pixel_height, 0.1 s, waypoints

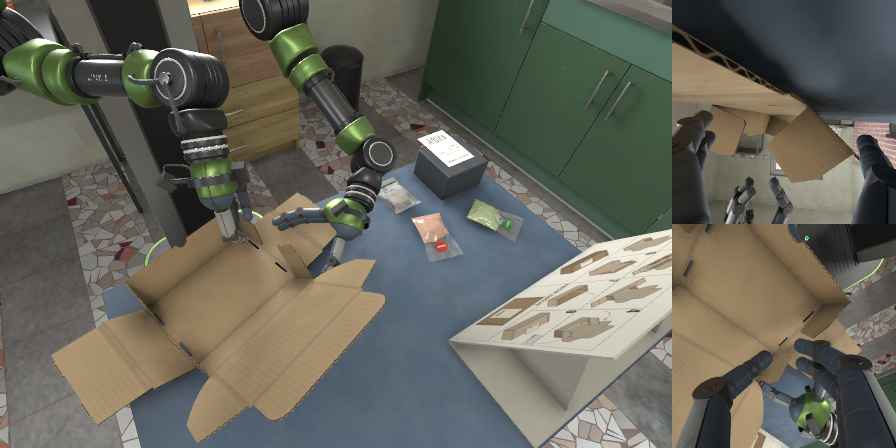R -144 494 409, 13 99 7, -11 -5 99, 24, tips 0 -21 146, 12 19 146, -12 20 147. L -56 594 424, -79 44 -42, 46 -1 -89, 126, tips 0 87 139, 12 -81 142, -12 -81 142. Base. Camera 640, 2 77 64, 100 -3 0

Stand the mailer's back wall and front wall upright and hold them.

R225226141501533491502t500499500i500502500m500500500 L295252047499501500500t500497502i500500500m500500500 B500500500
